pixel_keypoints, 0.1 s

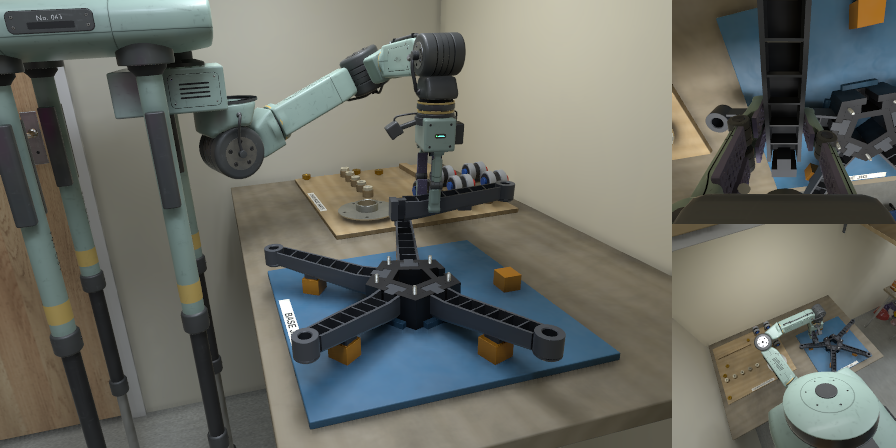R 172 -46 891, 2 94 35, 4 35 -94, 35. Base. Camera 419, -6 -94 -35

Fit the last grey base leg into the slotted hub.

R617376438612478423617484459 B500500500
